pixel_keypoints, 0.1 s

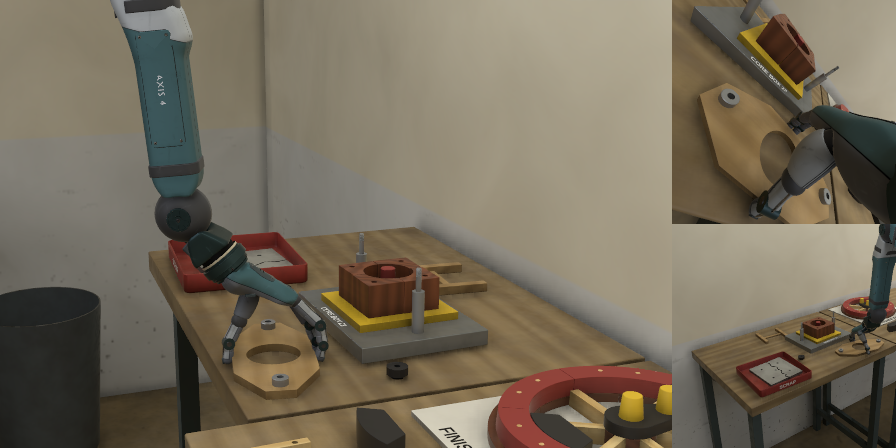R -87 183 1323, 4 99 12, 99 -5 13, 96, tips 15 -17 120, 21 110 121, 4 110 123. Base. Camera 1361, 0 -97 -24

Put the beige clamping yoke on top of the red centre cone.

R433568500t499513503i500488504m500492501 B500500500
